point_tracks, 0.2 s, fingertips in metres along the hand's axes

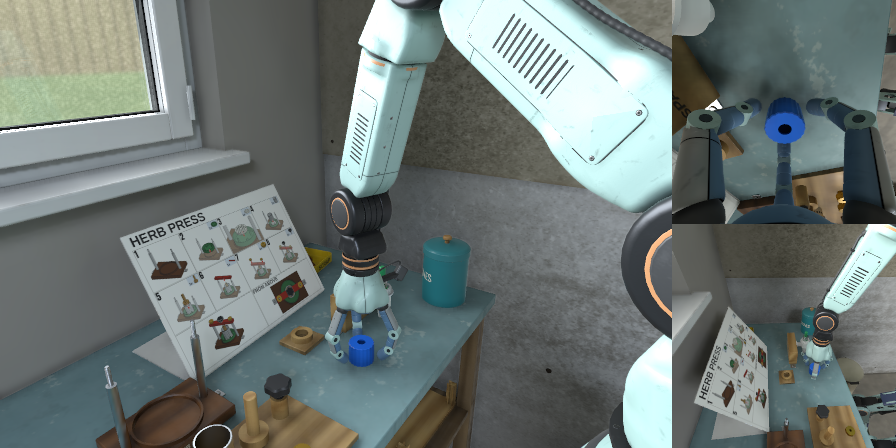R 44 213 773, 3 94 35, 11 34 -93, 59, tips 0 -37 147, 32 19 147, -32 19 147. Base. Camera 495, -2 -94 -35
0: (359.7, 283.9, 0.731)
1: (356.7, 332.5, 0.810)
2: (363.9, 359.7, 0.736)
3 thumb: (0.000, -0.037, 0.147)
4 index: (0.032, 0.019, 0.147)
5 middle: (-0.032, 0.019, 0.147)
base: (0.000, 0.000, 0.000)

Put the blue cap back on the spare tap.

0: (359.7, 283.9, 0.731)
1: (356.7, 332.8, 0.809)
2: (363.8, 359.4, 0.737)
3 thumb: (0.000, -0.034, 0.147)
4 index: (0.030, 0.017, 0.147)
5 middle: (-0.030, 0.017, 0.147)
